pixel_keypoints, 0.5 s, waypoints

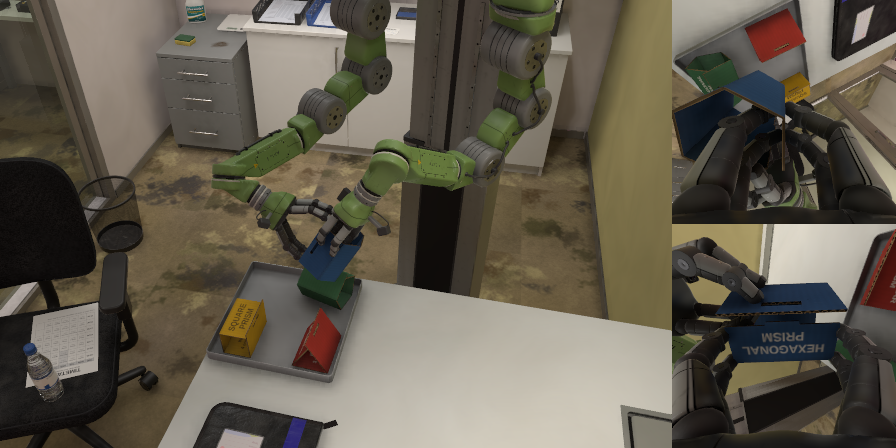R -42 30 1491, 83 56 7, -51 70 50, 113, tips 18 -66 147, 18 63 148, -18 64 148, -18 -65 147. L -14 48 1426, -50 70 50, -52 22 -83, 0, tips 18 6 146, 18 -7 146, -18 -6 146, -18 6 146. Base. Camera 1250, -2 -76 -64

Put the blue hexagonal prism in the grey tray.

R439478496495494500470545495t500524502i499460501m499458501r499549500 L521474500491531500496529500t500479487i500532479m500531480r500467478 B500500500
